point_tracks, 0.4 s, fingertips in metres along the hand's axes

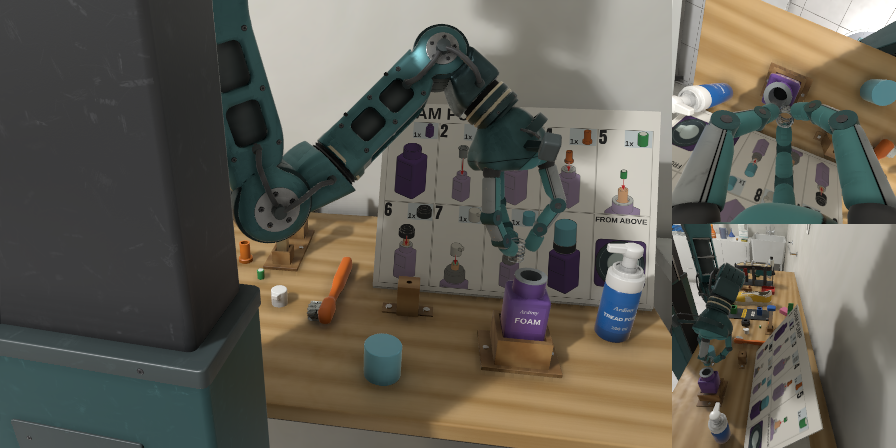R 225 20 685, 16 97 20, -93 8 36, 16, tips 0 -15 152, 15 9 152, -14 8 152. Base. Camera 482, -1 -90 -44
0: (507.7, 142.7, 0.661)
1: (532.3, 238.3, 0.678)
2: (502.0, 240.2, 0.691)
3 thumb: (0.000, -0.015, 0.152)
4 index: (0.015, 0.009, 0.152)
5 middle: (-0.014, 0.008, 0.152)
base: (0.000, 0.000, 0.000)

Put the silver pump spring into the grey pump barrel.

0: (524.8, 151.7, 0.650)
1: (542.2, 249.0, 0.670)
2: (524.2, 249.8, 0.679)
3 thumb: (0.000, -0.011, 0.151)
4 index: (0.011, 0.006, 0.150)
5 middle: (-0.008, 0.007, 0.150)
